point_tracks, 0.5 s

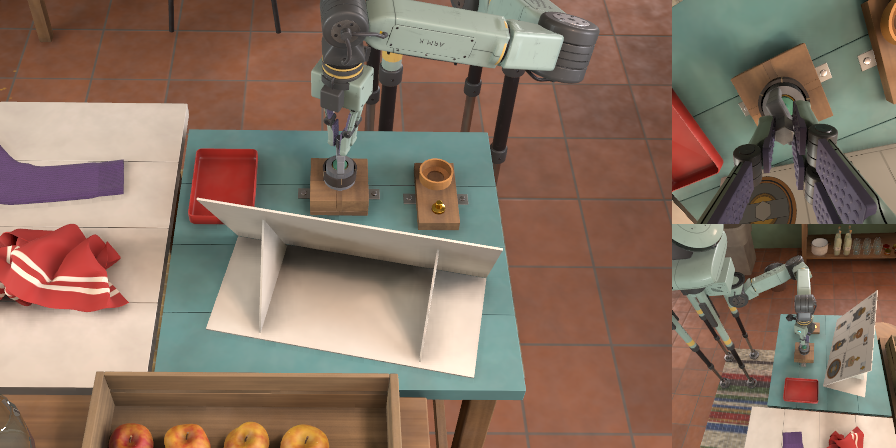R 8 -143 1530, -2 64 77, 90 34 -26, 14. Camera 1225, 1 -64 -77
0: (341.3, 81.3, 1.437)
1: (330.6, 133.2, 1.534)
2: (349.0, 139.6, 1.525)

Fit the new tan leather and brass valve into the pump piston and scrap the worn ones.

0: (341.3, 81.3, 1.437)
1: (331.5, 134.8, 1.532)
2: (348.1, 138.1, 1.527)
